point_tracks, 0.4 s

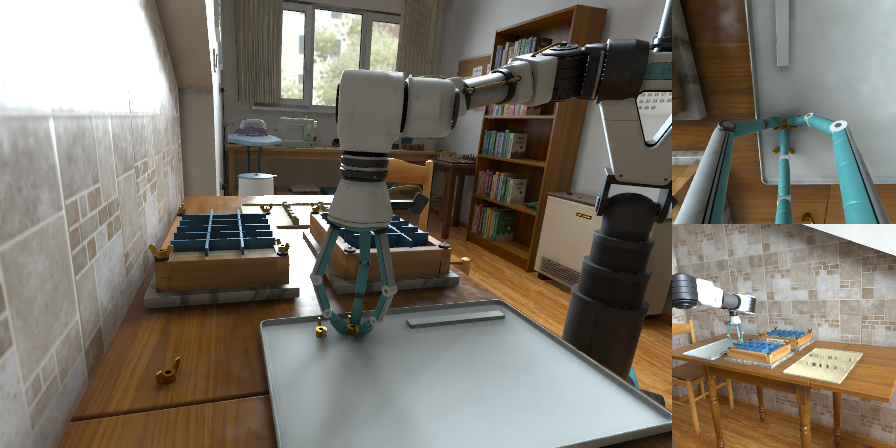R 24 139 535, -5 97 26, -26 24 -94, 11, tips 0 -10 199, 11 6 199, -11 8 200. Base. Camera 288, 5 -96 -26
0: (358.1, 240.5, 0.504)
1: (354.9, 317.9, 0.549)
2: (349.9, 328.5, 0.521)
3: (0.000, -0.010, 0.199)
4: (0.011, 0.006, 0.199)
5: (-0.011, 0.008, 0.200)
base: (0.000, 0.000, 0.000)

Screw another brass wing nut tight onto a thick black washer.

0: (358.1, 240.5, 0.504)
1: (354.1, 319.7, 0.544)
2: (350.9, 326.6, 0.526)
3: (0.000, -0.006, 0.198)
4: (0.004, 0.002, 0.197)
5: (-0.004, 0.002, 0.197)
